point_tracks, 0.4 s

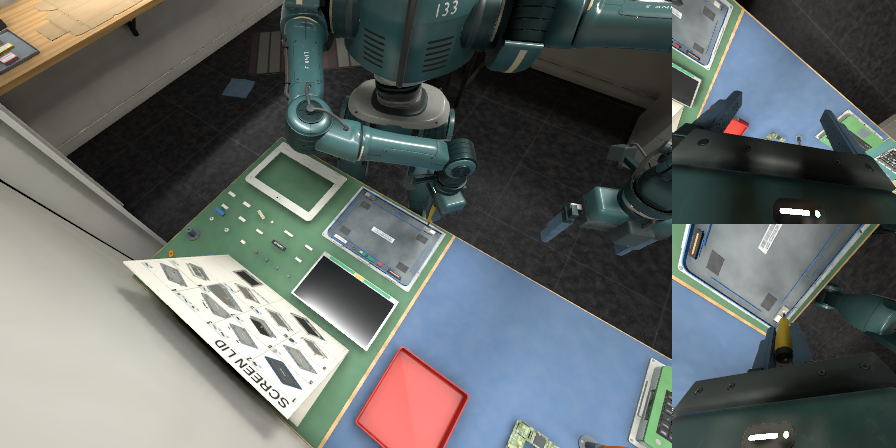R 251 -31 798, 4 48 88, -24 -85 47, 19. L 434 29 543, 4 47 88, 97 18 -15, 110. Base. Camera 802, -4 -47 -88
0: (445.6, 183.6, 0.692)
1: (435.9, 217.5, 0.788)
2: (430.0, 204.7, 0.807)
10: (640.0, 203.8, 0.437)
11: (624.8, 247.1, 0.533)
12: (543.7, 232.9, 0.552)
base: (0.000, 0.000, 0.000)

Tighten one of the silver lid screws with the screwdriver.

0: (445.7, 183.6, 0.691)
1: (437.1, 212.5, 0.794)
2: (429.5, 209.6, 0.800)
10: (639.9, 203.4, 0.437)
11: (624.8, 246.8, 0.533)
12: (543.7, 232.7, 0.552)
